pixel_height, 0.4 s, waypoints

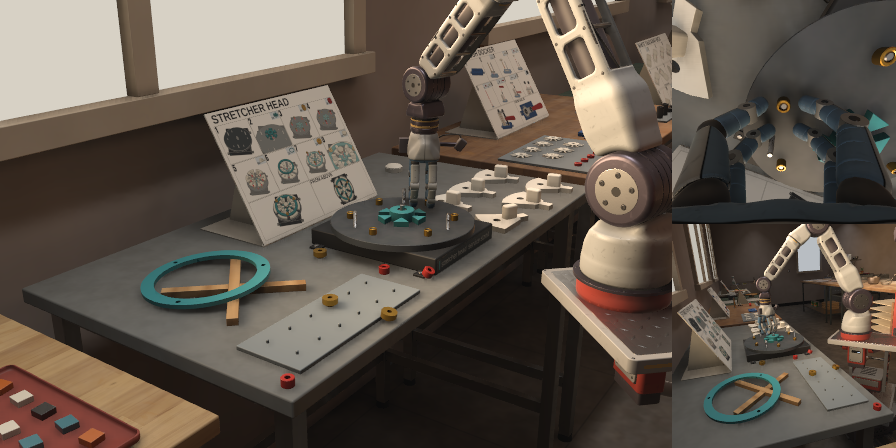R 177 517 1590, -2 100 0, -5 0 -100, 33, tips 18 -25 146, 18 24 147, -18 18 147, -18 -19 147. Base. Camera 584, -1 34 94, 100 2 0

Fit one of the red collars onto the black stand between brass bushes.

R419183106500526502496t500502501i500498500m500500500r500501500 B500500500
